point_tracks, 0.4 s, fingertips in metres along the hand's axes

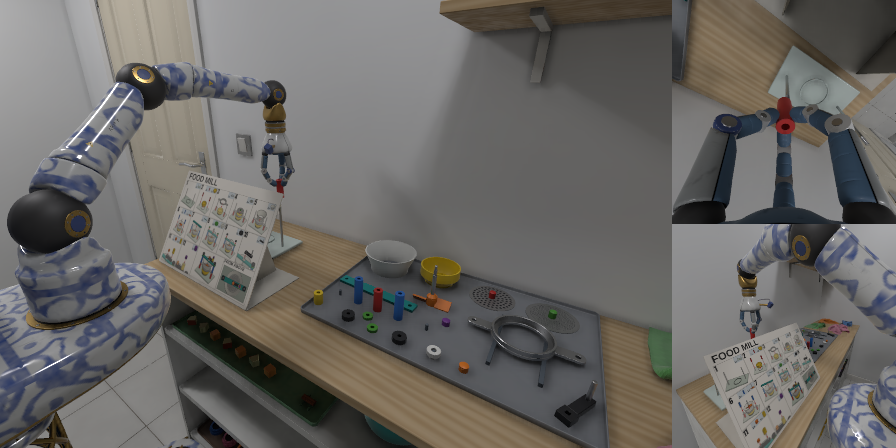R -175 -132 1011, 1 92 38, -82 -21 53, 15, tips 0 -15 145, 14 8 146, -14 8 145. Base. Camera 504, 0 -92 -38
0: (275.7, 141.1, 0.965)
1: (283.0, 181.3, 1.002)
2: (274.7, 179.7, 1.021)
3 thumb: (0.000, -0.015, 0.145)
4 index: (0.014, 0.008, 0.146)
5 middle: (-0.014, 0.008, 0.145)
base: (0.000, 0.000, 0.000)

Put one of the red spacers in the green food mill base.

0: (274.6, 144.2, 0.970)
1: (280.1, 183.7, 1.011)
2: (275.3, 182.8, 1.021)
3 thumb: (0.000, -0.004, 0.140)
4 index: (-0.001, 0.000, 0.138)
5 middle: (0.000, 0.001, 0.138)
